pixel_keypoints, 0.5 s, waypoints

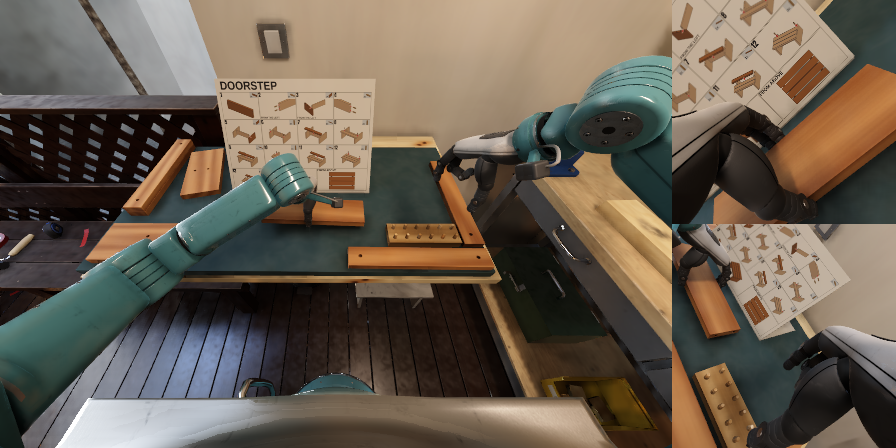R 230 -66 435, 0 62 78, -43 -71 56, 53, tips 16 0 124, 16 94 125, 6 43 75. L -69 -38 591, -2 60 80, -1 80 -60, 68, tips 15 -5 125, 21 -88 125, 4 -89 125. Base. Head 0 52. Camera 510, 0 -62 -78

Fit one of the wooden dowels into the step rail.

R594376543580466556568447513t500522500i500476500m500500500 L482410363467470430478433394t503455490i499531496m500517498 B500500500 E503495
